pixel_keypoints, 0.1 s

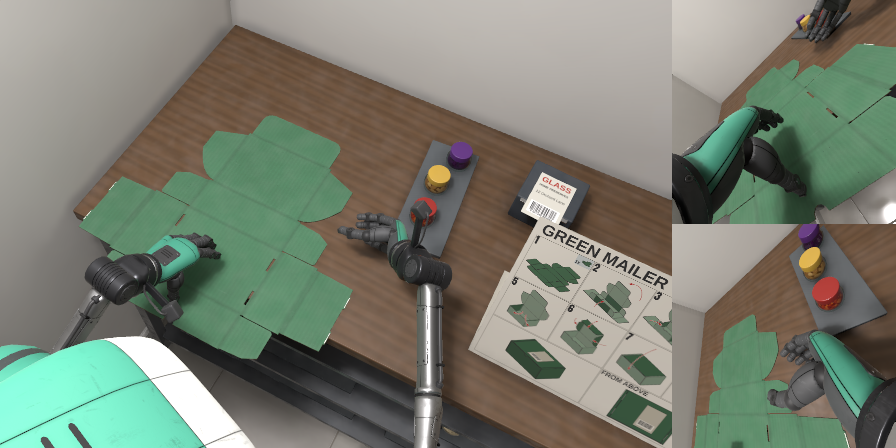R 35 3 1224, -87 -18 46, 50 -27 82, 57, tips 15 11 124, 21 83 125, 4 83 126, -12 83 122, -27 86 109. L -265 99 1188, 4 42 91, -58 75 -32, 96, tips 15 12 123, 21 -106 124, 4 -107 125, -13 -107 122, -28 -104 103. Base. Camera 1124, 5 -52 -85

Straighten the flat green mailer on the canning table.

R576514511513487504527482504t500500500i500500500m500500500r500500500l500501500 L341541500338614500378542500t500500500i500501501m500500500r500501500l500500500 B500500500
